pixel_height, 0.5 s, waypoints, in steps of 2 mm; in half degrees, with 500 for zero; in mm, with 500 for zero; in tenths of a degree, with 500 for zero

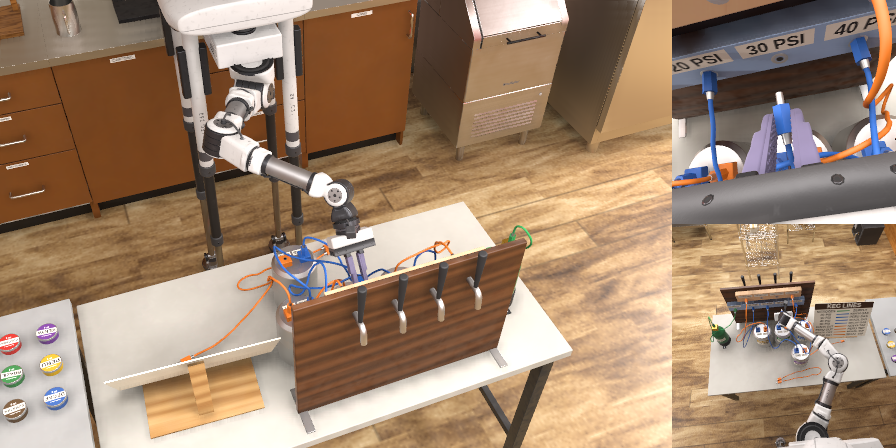R 75 1406 1206, 24 77 -59, -92 0 -39, 15. Base. Camera 2450, 1 71 71, 100 -1 0

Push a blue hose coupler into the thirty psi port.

R364298507500502501485 B500500500
